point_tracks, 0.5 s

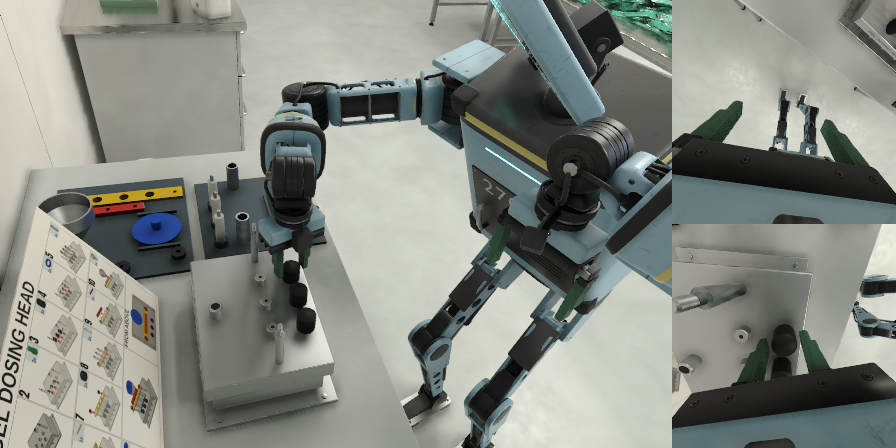R -86 80 958, -8 76 65, 83 -31 47, 43. L 265 79 693, -8 75 66, -57 -57 59, 110. Base. Camera 1612, 8 -75 -65
0: (291.6, 216.8, 0.881)
1: (275.5, 270.7, 0.944)
2: (304.1, 259.1, 0.973)
10: (559.1, 214.4, 0.614)
11: (491.6, 251.9, 0.731)
12: (566.4, 312.5, 0.654)
base: (0.000, 0.000, 0.000)

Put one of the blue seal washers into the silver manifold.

0: (290.1, 183.4, 0.898)
1: (274.1, 238.3, 0.961)
2: (302.6, 228.3, 0.990)
10: (559.1, 214.5, 0.614)
11: (491.5, 251.9, 0.731)
12: (566.4, 312.5, 0.654)
